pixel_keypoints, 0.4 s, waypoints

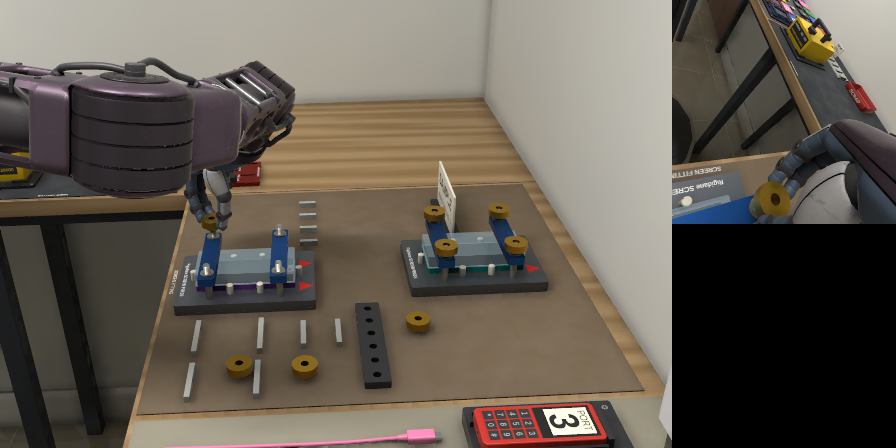R -154 -9 987, 2 88 48, -68 -34 65, 20, tips 12 22 104, 20 55 105, 5 54 105, -8 35 47, -18 35 43. Base. Camera 537, -2 -88 -48

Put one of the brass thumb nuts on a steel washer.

R367357503382496508371486498t501511497i499494498m500496498r500500500l500500500 B500500500
